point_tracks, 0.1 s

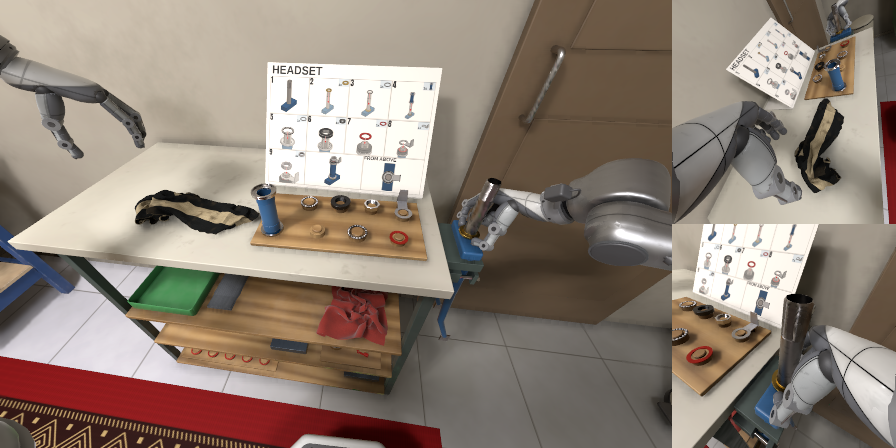R 275 19 537, -48 68 56, -9 -67 74, 26, tips 15 20 122, 17 76 123, 7 48 68, -11 46 60. L -435 -149 482, 0 74 67, -82 38 -42, 81, tips 11 -2 134, 25 -100 136, 7 -100 135, -11 -100 131. Base. Head 5 42. Camera 390, 0 -74 -67
0: (514.6, 189.3, 0.470)
1: (470.1, 239.5, 0.520)
2: (460.0, 224.5, 0.553)
3: (0.015, 0.020, 0.122)
4: (0.017, 0.076, 0.123)
5: (0.007, 0.048, 0.068)
6: (-0.011, 0.046, 0.060)
10: (60.9, 72.8, 0.401)
11: (73.0, 151.6, 0.460)
12: (137.3, 138.3, 0.503)
13: (0.011, -0.002, 0.134)
14: (0.025, -0.100, 0.136)
15: (0.007, -0.100, 0.135)
16: (-0.011, -0.100, 0.131)
base: (0.000, 0.000, 0.000)
head: (0.088, 0.732)

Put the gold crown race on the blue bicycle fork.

0: (514.7, 189.3, 0.470)
1: (470.9, 240.7, 0.517)
2: (459.3, 223.5, 0.556)
3: (0.014, 0.015, 0.124)
4: (0.016, 0.082, 0.124)
5: (0.007, 0.048, 0.071)
6: (-0.011, 0.045, 0.063)
10: (60.8, 72.8, 0.401)
11: (73.0, 151.6, 0.460)
12: (137.2, 138.3, 0.503)
13: (0.011, -0.001, 0.134)
14: (0.025, -0.100, 0.135)
